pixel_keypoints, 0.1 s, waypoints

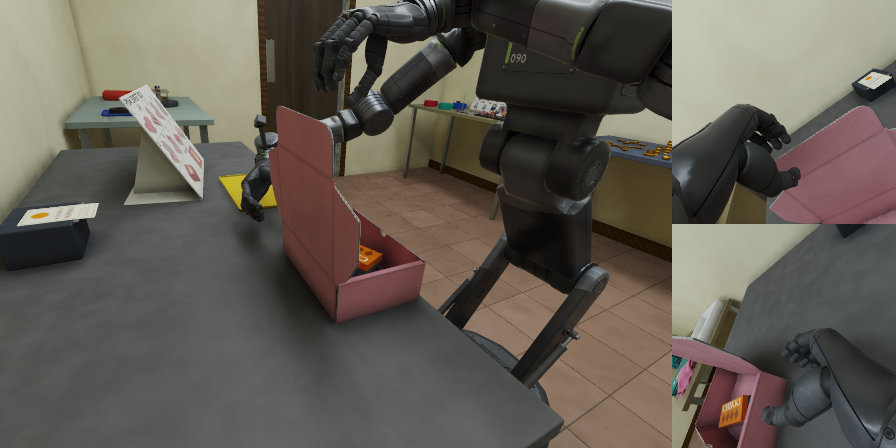R -135 -57 740, 64 52 -57, -77 50 -40, 71, tips 15 4 124, 21 90 125, 4 90 125, -12 90 122, -28 92 108. L 3 -185 466, -43 88 22, 80 25 55, 34, tips 15 -22 124, 21 -71 125, 4 -71 125, -13 -71 122, -27 -74 110. Base. Camera 1143, 5 -90 -43

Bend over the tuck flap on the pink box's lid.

R412426500456446501420477498t500500500i500499500m500500500r500500500l500500500 L522167529498307521470282526t500499500i500501500m500500500r500500500l500500500 B500499500
